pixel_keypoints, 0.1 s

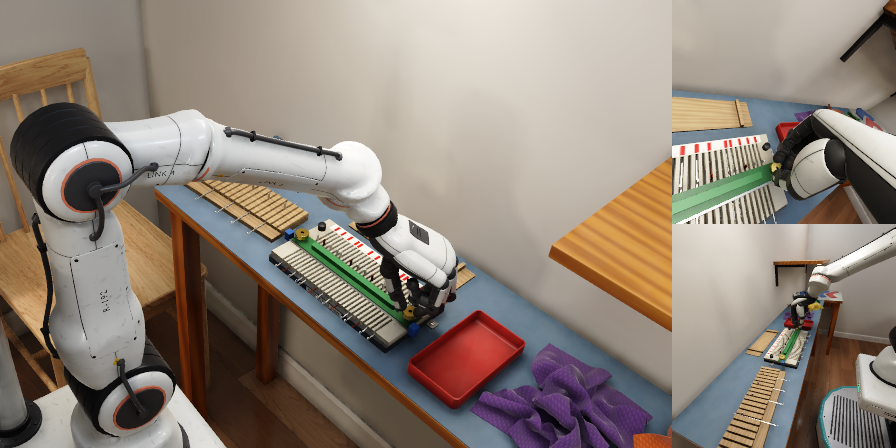R 125 131 1249, -9 78 62, 100 9 4, 9, tips 21 51 176, 33 82 178, 9 82 179, -14 57 94, -30 55 85. Base. Camera 936, 8 -78 -62

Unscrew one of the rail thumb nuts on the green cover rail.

R586532497564611499585616496t500500500i500500500m501511505r500500500l500500500 B500500500
